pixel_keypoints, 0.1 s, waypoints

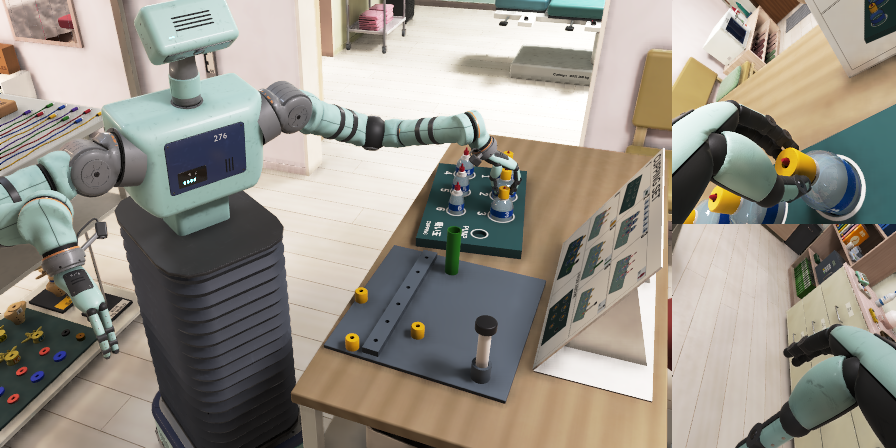R -380 176 1047, 3 84 53, 59 41 -69, 81, tips 13 -10 103, 18 89 104, 3 90 105. L 429 -86 1654, 6 85 52, -100 9 -3, 21, tips 13 -23 104, 20 -56 105, 5 -56 105. Base. Camera 925, -3 -85 -53

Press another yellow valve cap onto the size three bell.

R248572499256637500277687500 L669385500661448500670447500t502475491i498514496m500513495 B500500500
